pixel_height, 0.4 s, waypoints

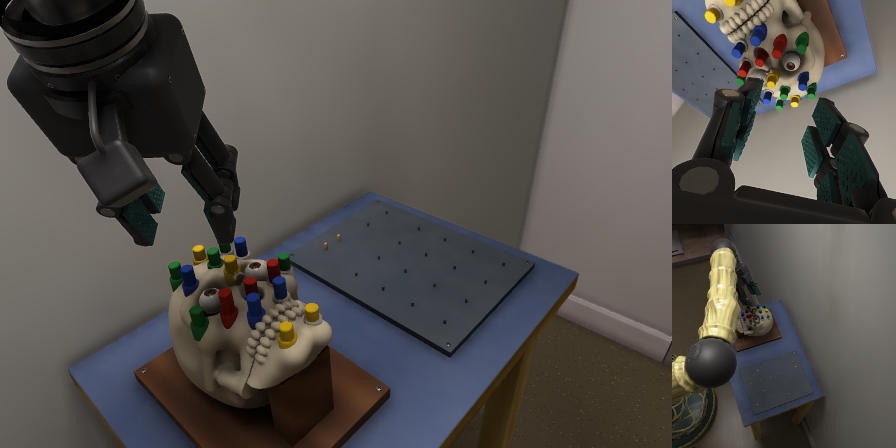R -125 182 319, 1 91 42, -100 0 2, 50. Camera 414, -3 54 84, 100 5 0

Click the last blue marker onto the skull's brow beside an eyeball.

done
